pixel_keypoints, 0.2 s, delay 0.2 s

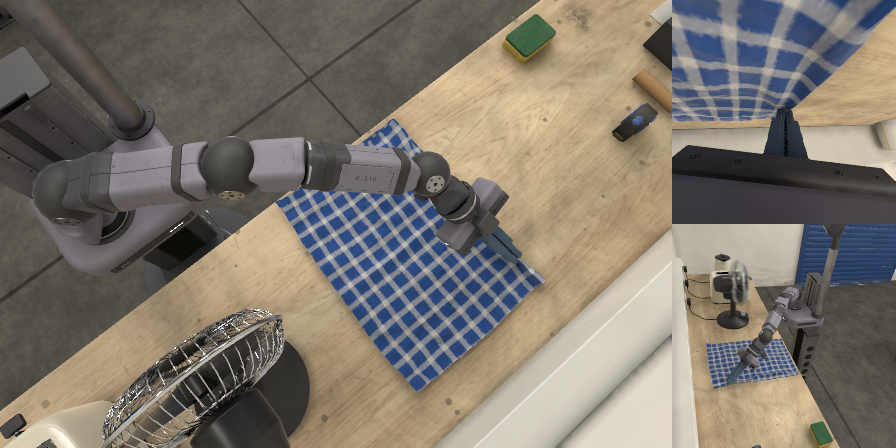R 333 57 913, 68 50 53, 60 -80 -1, 2. Camera 926, 0 -26 -97

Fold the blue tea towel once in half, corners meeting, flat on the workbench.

R643490501672546501681528501
